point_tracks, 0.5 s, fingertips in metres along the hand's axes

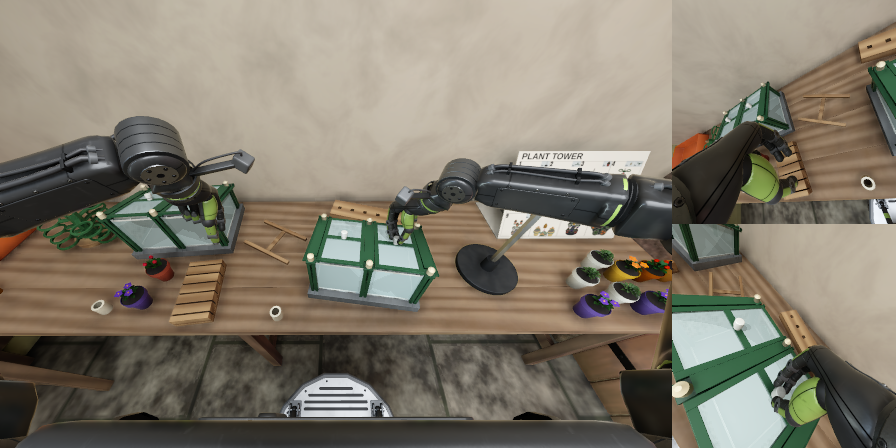R 160 33 592, -6 84 54, -37 -52 77, 9, tips 15 30 124, 23 55 125, 6 54 125, -10 42 56, -22 41 51. L -253 17 473, -2 84 55, 34 52 -78, 28, tips 15 -25 124, 24 -68 125, 6 -68 125, -10 -40 66, -21 -39 59. Base. Head 0 49. Camera 650, 0 -66 -75
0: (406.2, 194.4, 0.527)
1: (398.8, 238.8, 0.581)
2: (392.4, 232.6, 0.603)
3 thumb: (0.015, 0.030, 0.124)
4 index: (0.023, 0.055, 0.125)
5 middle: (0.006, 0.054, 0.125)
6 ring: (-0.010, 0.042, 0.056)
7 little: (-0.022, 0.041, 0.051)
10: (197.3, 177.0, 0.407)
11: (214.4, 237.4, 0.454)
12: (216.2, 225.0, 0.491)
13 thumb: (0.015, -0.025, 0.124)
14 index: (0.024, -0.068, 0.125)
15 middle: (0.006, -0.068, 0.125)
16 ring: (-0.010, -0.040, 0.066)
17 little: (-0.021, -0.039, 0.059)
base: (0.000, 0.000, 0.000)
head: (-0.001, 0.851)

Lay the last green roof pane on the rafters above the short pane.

0: (405.0, 194.6, 0.528)
1: (398.6, 239.2, 0.581)
2: (391.8, 232.7, 0.605)
3 thumb: (0.015, 0.028, 0.124)
4 index: (0.024, 0.057, 0.125)
5 middle: (0.006, 0.056, 0.125)
6 ring: (-0.010, 0.043, 0.056)
7 little: (-0.021, 0.041, 0.051)
10: (197.4, 177.0, 0.407)
11: (214.5, 237.5, 0.454)
12: (216.2, 225.0, 0.491)
13 thumb: (0.015, -0.026, 0.124)
15 middle: (0.006, -0.069, 0.125)
